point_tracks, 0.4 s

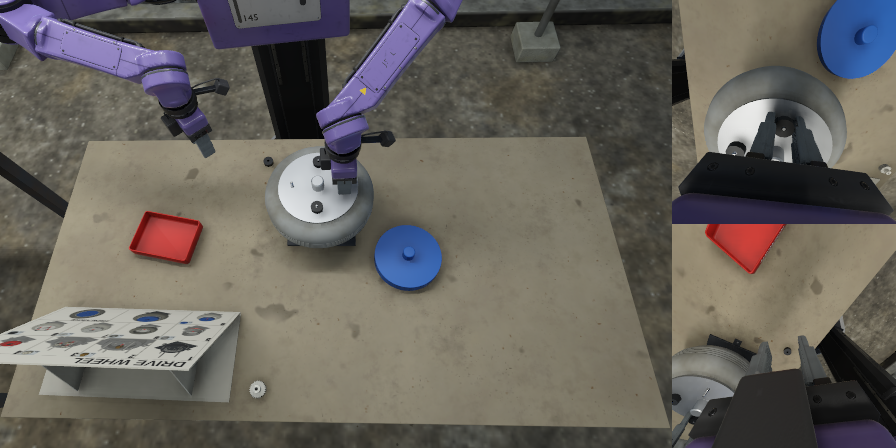R -300 -179 928, 3 42 91, -63 -70 34, 40. L 18 -91 913, 3 42 91, 4 91 -42, 26. Base. Camera 957, -3 -42 -91
0: (181.5, 106.7, 0.819)
1: (208.2, 151.3, 0.918)
2: (194.3, 134.6, 0.938)
10: (342.3, 150.1, 0.804)
11: (343.5, 190.7, 0.904)
12: (342.5, 172.9, 0.923)
base: (0.000, 0.000, 0.000)

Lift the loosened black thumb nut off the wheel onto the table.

0: (181.6, 106.8, 0.819)
1: (208.3, 151.4, 0.917)
2: (194.4, 134.6, 0.938)
10: (342.7, 150.1, 0.805)
11: (347.7, 183.5, 0.911)
12: (339.5, 180.1, 0.915)
